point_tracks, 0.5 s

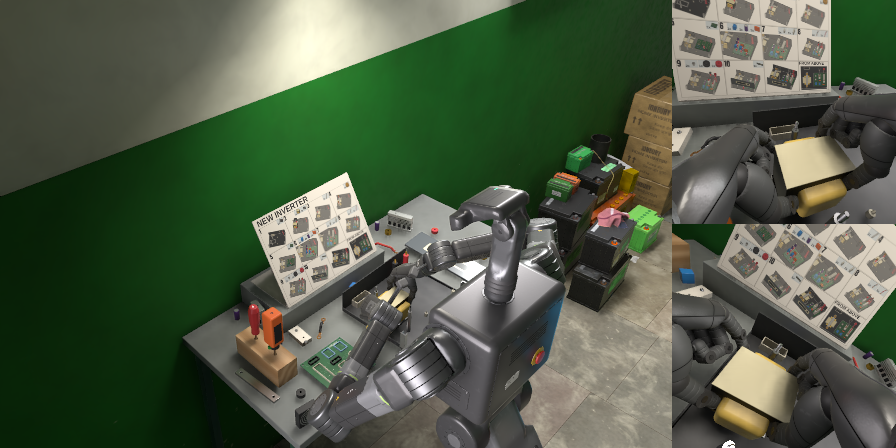R 198 222 1921, -9 87 48, -72 -39 57, 35, tips 13 13 124, 15 81 125, 7 46 64, -10 43 56, -22 42 51. L 149 260 1876, 45 34 82, 74 38 -56, 32, tips 10 -18 124, 12 -86 124, 6 -45 63, -10 -43 56, -22 -42 51. Base. Camera 1375, -1 -82 -57
0: (405.0, 262.5, 1.863)
1: (406.3, 299.4, 1.905)
2: (392.3, 291.2, 1.937)
3: (0.013, 0.013, 0.124)
4: (0.015, 0.081, 0.125)
5: (0.007, 0.046, 0.064)
6: (-0.010, 0.043, 0.056)
7: (-0.022, 0.042, 0.051)
10: (368.6, 299.9, 1.777)
11: (391.6, 313.6, 1.862)
12: (378.0, 305.6, 1.891)
13: (0.010, -0.018, 0.124)
14: (0.012, -0.086, 0.124)
15: (0.006, -0.045, 0.063)
16: (-0.010, -0.043, 0.056)
17: (-0.022, -0.042, 0.051)
base: (0.000, 0.000, 0.000)

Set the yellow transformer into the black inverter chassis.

0: (404.8, 264.2, 1.865)
1: (404.4, 299.8, 1.912)
2: (394.1, 293.8, 1.935)
3: (0.019, 0.060, 0.108)
4: (0.021, 0.033, 0.107)
6: (-0.010, 0.044, 0.055)
7: (-0.021, 0.041, 0.051)
10: (368.3, 302.2, 1.780)
11: (389.5, 314.3, 1.868)
12: (379.7, 308.6, 1.889)
13: (0.019, -0.062, 0.107)
14: (0.021, -0.034, 0.108)
16: (-0.010, -0.044, 0.055)
17: (-0.021, -0.042, 0.051)
